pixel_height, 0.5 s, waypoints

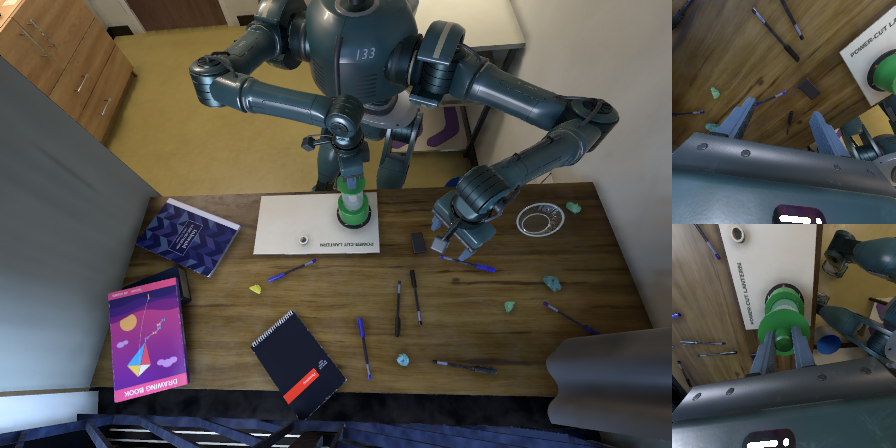R -20 642 435, 0 100 0, -15 0 99, 23. L 194 642 263, 1 100 1, -55 0 83, 77. Base. Camera 839, -8 90 44, 100 9 0

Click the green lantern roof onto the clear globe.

R350181183500500500477 B500500500
